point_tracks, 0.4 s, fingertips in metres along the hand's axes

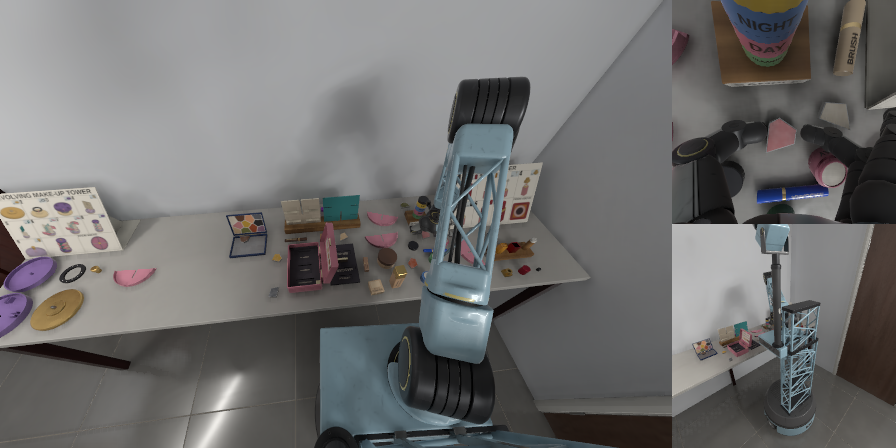R 446 39 1109, 13 36 93, 99 -8 -11, 41, tips 0 -33 158, 30 125 157, 0 31 160, -30 122 159. Base. Camera 1703, 0 -63 -78
0: (431.5, 222.1, 0.998)
1: (418.6, 231.2, 1.113)
2: (431.4, 230.3, 1.106)
3 thumb: (0.000, -0.033, 0.158)
4 index: (0.030, 0.125, 0.157)
5 middle: (0.000, 0.031, 0.160)
6 ring: (-0.030, 0.122, 0.159)
base: (0.000, 0.000, 0.000)

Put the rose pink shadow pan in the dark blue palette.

0: (430.6, 223.0, 1.005)
1: (417.9, 232.1, 1.119)
2: (430.6, 231.2, 1.112)
3 thumb: (0.000, -0.034, 0.158)
6 ring: (-0.030, 0.125, 0.156)
